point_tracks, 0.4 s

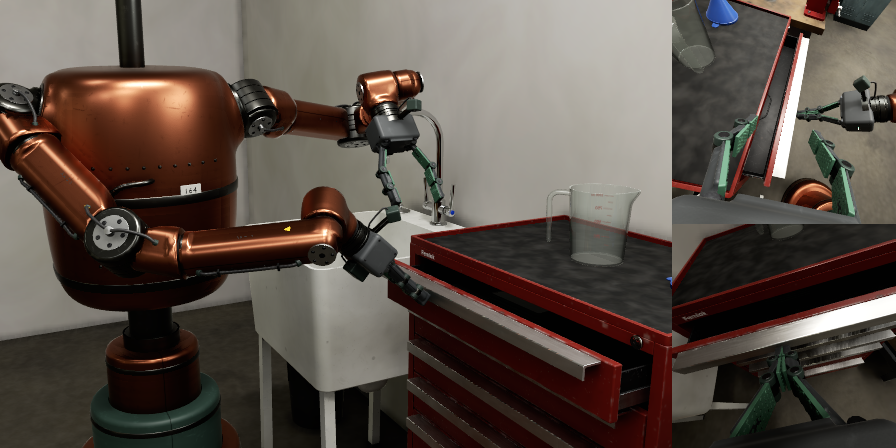R 157 134 1332, 67 57 47, 45 20 -87, 0. L 163 -58 1428, 29 88 -38, -90 11 -43, 90. Camera 1349, -1 -97 -22
0: (377.4, 259.4, 1.275)
1: (415.3, 292.5, 1.340)
2: (421.1, 295.5, 1.323)
10: (396.1, 145.0, 1.473)
11: (391.9, 197.0, 1.404)
12: (437.7, 192.0, 1.451)

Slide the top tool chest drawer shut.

0: (407.7, 255.8, 1.305)
1: (444.2, 287.5, 1.370)
2: (450.4, 290.4, 1.352)
10: (396.4, 145.1, 1.474)
11: (392.0, 197.0, 1.404)
12: (437.9, 192.2, 1.451)
